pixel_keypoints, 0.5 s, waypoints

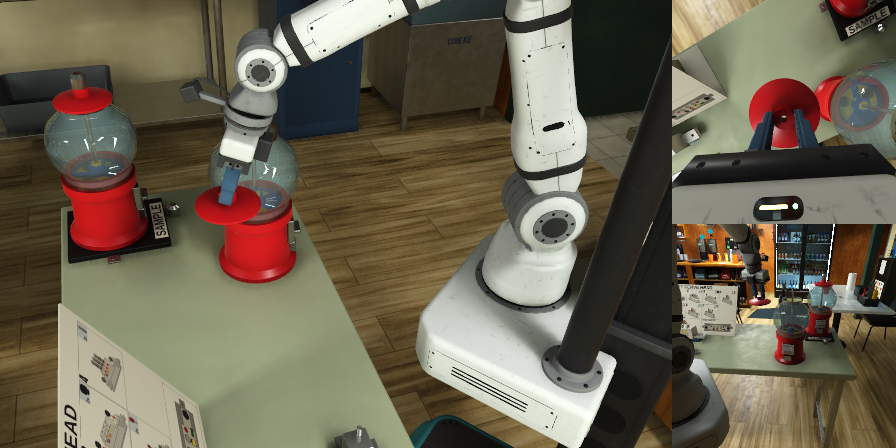R -168 -53 1009, -30 76 58, 5 -59 80, 27. Base. Camera 1685, 4 -80 -60

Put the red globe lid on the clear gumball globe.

R418226502402340507400331485
